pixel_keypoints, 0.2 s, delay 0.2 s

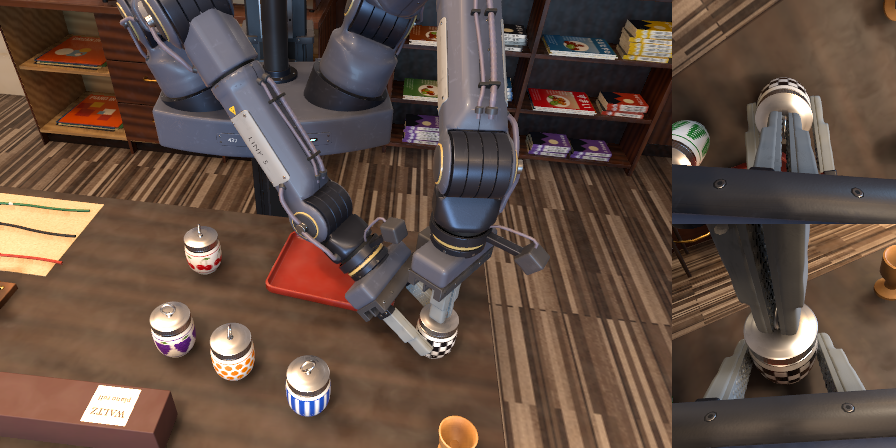R 132 146 707, 68 73 2, -54 52 -66, 54. L 138 112 675, -2 78 63, -70 43 -56, 4. Camera 1371, 3 -77 -63

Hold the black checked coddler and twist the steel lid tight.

R535563500604635496585681505 L617538519594635529609638507
